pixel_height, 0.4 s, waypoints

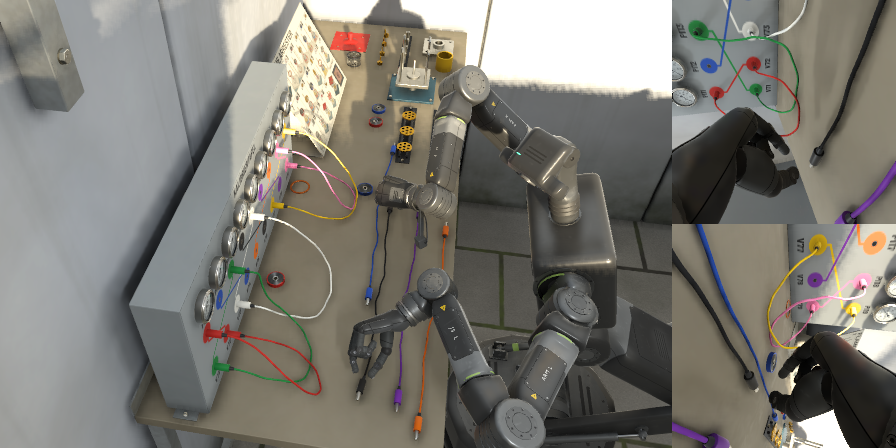R 142 1127 1221, 10 64 76, -98 -5 17, 9, tips 15 30 125, 16 64 125, 6 43 75, -10 40 66, -21 39 59. L 55 1127 706, -25 64 -72, 96 5 -29, 8, tips 16 -30 125, 15 -63 125, 7 -43 74, -10 -40 66, -21 -39 59. Base. Camera 1182, 0 71 71, 100 0 0

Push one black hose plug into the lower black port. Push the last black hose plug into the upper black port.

R389208015500500500499t500500500i500500500m500500500r500500500l500500500 L363379014500500500499t501500500i500500500m500500500r500500499l500500500 B500500500
